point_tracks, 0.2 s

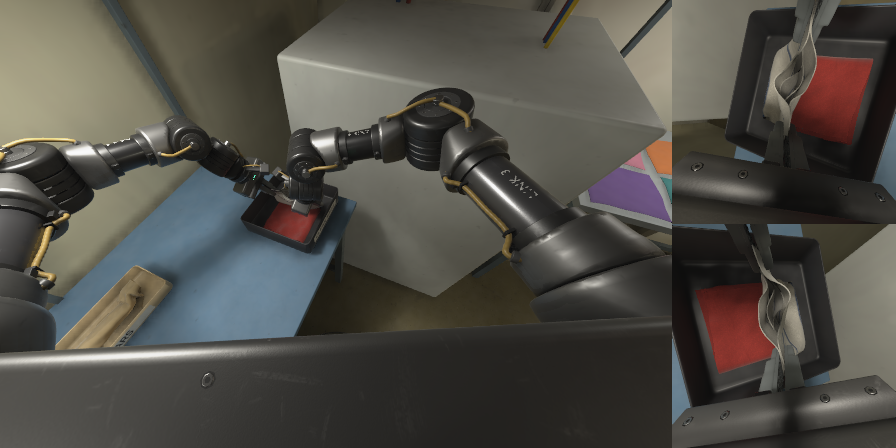R -93 -72 710, -13 8 99, 34 -93 12, 5. L -209 -109 736, 40 27 88, -33 93 -13, 4. Base. Head -3 57. Camera 671, 0 -54 -84
0: (305.5, 191.9, 0.591)
1: (304.2, 203.9, 0.708)
2: (307.0, 196.7, 0.711)
10: (243.7, 173.0, 0.631)
11: (269.9, 193.2, 0.735)
12: (272.7, 186.5, 0.738)
base: (0.000, 0.000, 0.000)
head: (-0.051, 1.001)

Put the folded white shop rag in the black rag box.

0: (303.9, 197.5, 0.594)
1: (303.2, 207.8, 0.711)
2: (305.6, 201.5, 0.714)
10: (242.6, 178.6, 0.633)
11: (269.0, 197.3, 0.738)
12: (271.5, 191.0, 0.740)
